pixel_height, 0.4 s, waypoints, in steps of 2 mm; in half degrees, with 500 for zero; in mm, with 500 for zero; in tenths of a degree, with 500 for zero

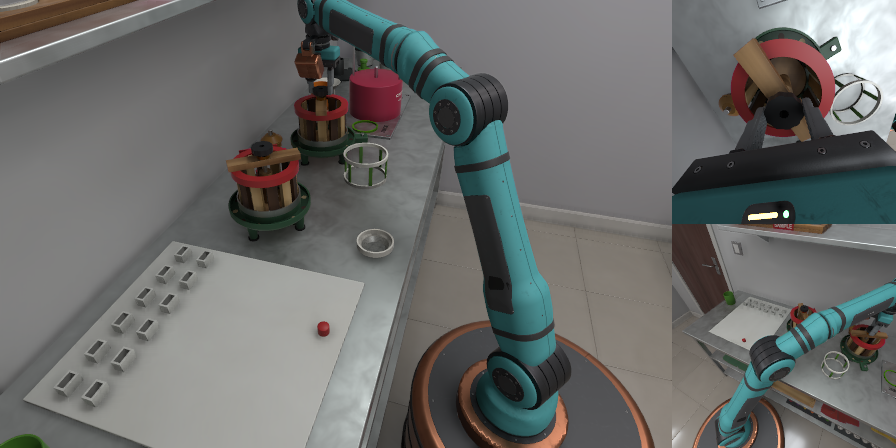R -55 462 1222, 1 100 -1, 95 -1 -31, 49. Base. Camera 1499, -1 62 78, 100 2 0

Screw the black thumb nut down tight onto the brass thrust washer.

R320089518501611499490 B500500500
